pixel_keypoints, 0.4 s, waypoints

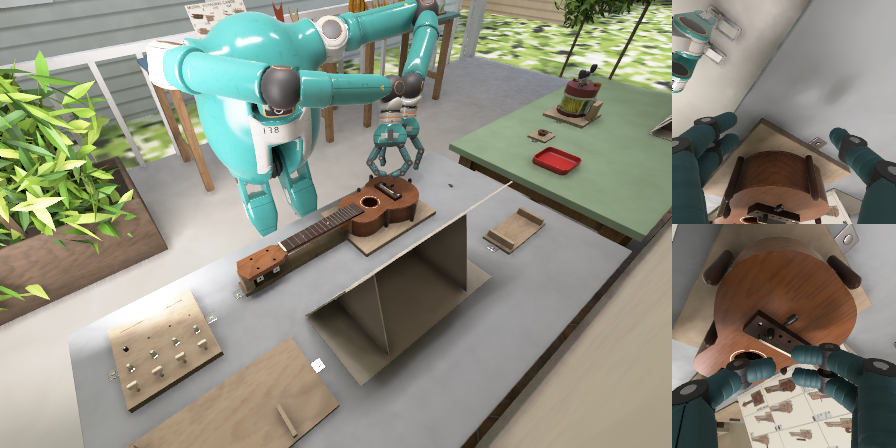R 151 -131 923, 3 96 27, 99 1 -13, 13, tips 0 -16 130, 12 14 130, -12 14 131. L 209 -200 1067, -5 89 46, 95 18 -24, 89, tips 0 54 145, 12 -53 147, -12 -53 147. Base. Camera 646, -3 -73 -68

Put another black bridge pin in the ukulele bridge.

R555365489547431495560428514t500500499i500501500m500500500 L568352500577411501547404499t500500500i500500500m500500500
